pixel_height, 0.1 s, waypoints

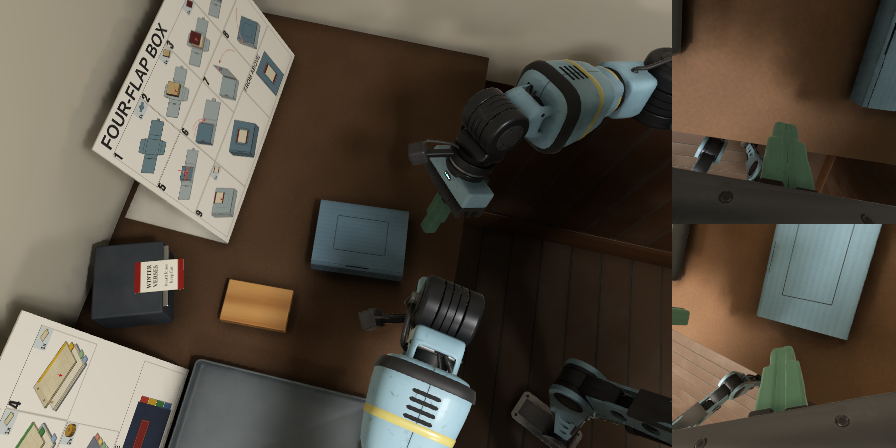R 176 850 348, -29 88 -38, -32 28 90, 0. L 148 868 182, 0 99 11, 20 -11 97, 0. Base. Camera 943, 2 93 38, 100 -3 0

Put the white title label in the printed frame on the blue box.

R382196094499501498501 L365306082484538526509 B500500500
